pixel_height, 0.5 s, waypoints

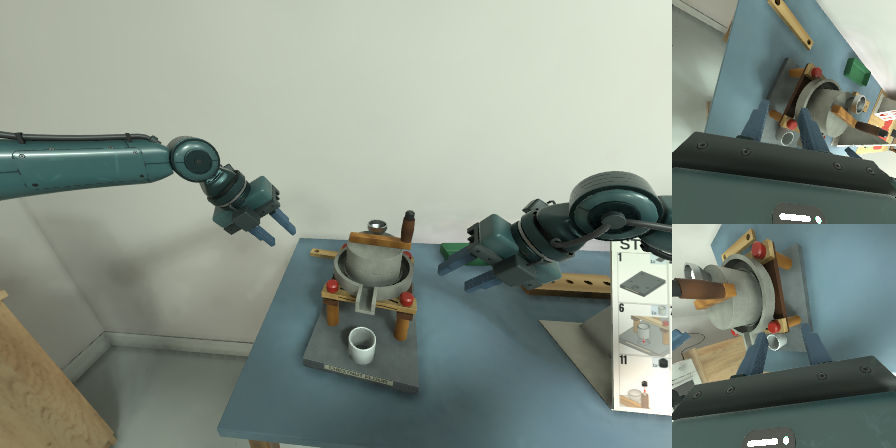R 211 268 326, -40 81 42, 84 51 -18, 47. L -116 244 433, 46 81 35, 86 -50 3, 42. Base. Camera 475, 0 45 89, 100 0 0

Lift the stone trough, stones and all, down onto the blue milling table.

R429268153545524552488 L319262154535478440494 B500500500
